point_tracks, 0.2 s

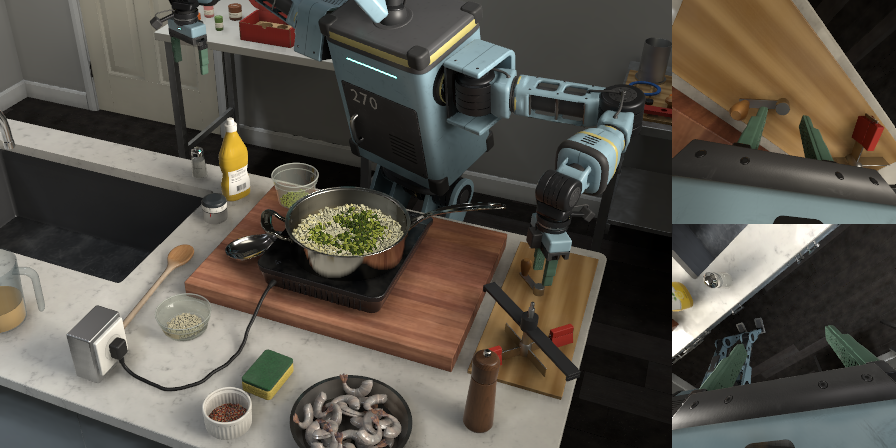R -399 -442 2234, 0 82 57, -70 -40 59, 110. L 447 104 1755, -1 83 56, 14 56 -82, 46. Base. Camera 1152, 0 -82 -57
0: (185.2, 20.3, 2.166)
1: (204.3, 69.3, 2.196)
2: (176.0, 55.8, 2.272)
10: (550.9, 225.5, 1.687)
11: (547.3, 280.7, 1.728)
12: (536.7, 262.3, 1.782)
base: (0.000, 0.000, 0.000)

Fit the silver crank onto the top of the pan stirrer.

0: (185.3, 20.3, 2.166)
1: (204.3, 69.3, 2.196)
2: (176.0, 55.8, 2.272)
10: (549.9, 230.8, 1.696)
11: (546.3, 285.6, 1.737)
12: (535.9, 267.1, 1.791)
